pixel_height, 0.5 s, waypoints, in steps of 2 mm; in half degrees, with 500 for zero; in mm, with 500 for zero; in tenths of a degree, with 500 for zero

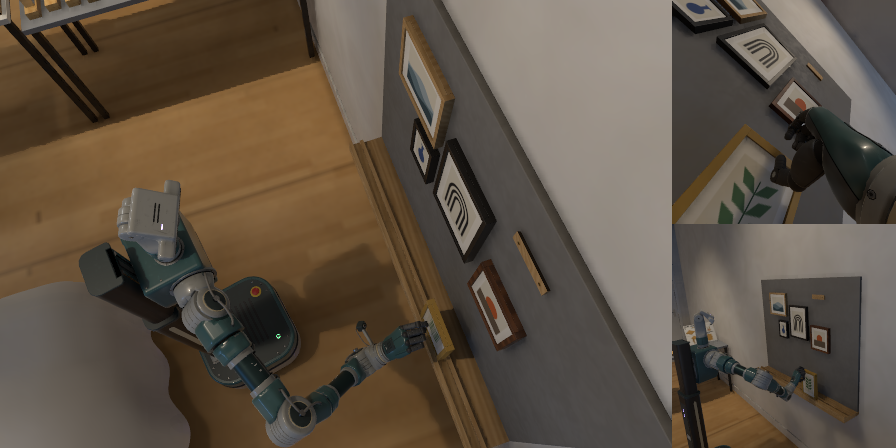R 167 1402 258, 95 7 29, 3 -99 13, 15, tips 18 26 107, 17 68 108, 6 43 74, -10 40 67, -22 40 59. Base. Camera 2326, -6 92 38, 100 7 0

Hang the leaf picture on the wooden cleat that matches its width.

R441324461500500500501t500500500i501499500m500500500r500500500l500500500 B500500500
